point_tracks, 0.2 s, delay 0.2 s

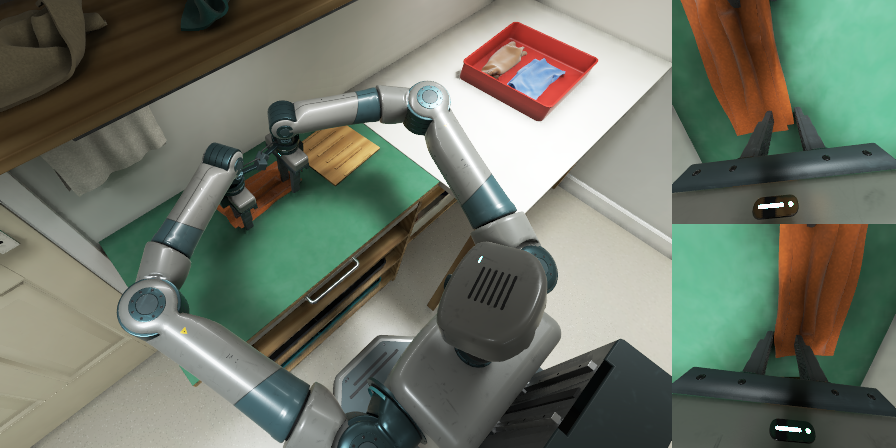R -137 -124 1114, -5 48 88, -67 -67 33, 40. L -259 -13 1046, -4 48 88, 67 67 -33, 40. Base. Camera 903, 0 -52 -85
0: (286.5, 156.1, 1.009)
1: (295.5, 188.1, 1.104)
2: (282.9, 175.3, 1.124)
10: (234.3, 194.9, 0.941)
11: (248.9, 225.4, 1.037)
12: (236.4, 211.3, 1.056)
base: (0.000, 0.000, 0.000)

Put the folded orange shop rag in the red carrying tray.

0: (286.5, 156.9, 1.011)
1: (295.5, 188.7, 1.106)
2: (282.9, 176.0, 1.126)
10: (234.2, 195.3, 0.944)
11: (248.8, 225.7, 1.039)
12: (236.3, 211.6, 1.059)
